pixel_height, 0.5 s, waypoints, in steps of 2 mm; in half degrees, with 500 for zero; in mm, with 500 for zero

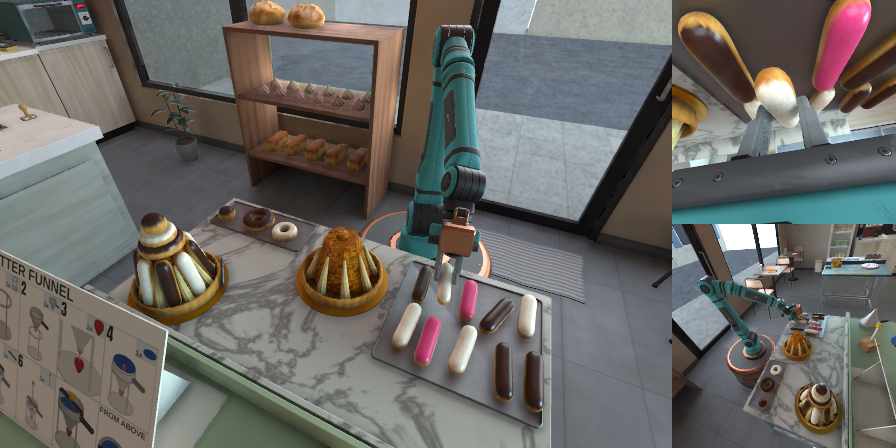R 258 596 548, -19 76 -63, 95 -1 -30, 30. Camera 1444, 0 62 78, 100 0 0

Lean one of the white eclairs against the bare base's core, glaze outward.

R400277460542524448498
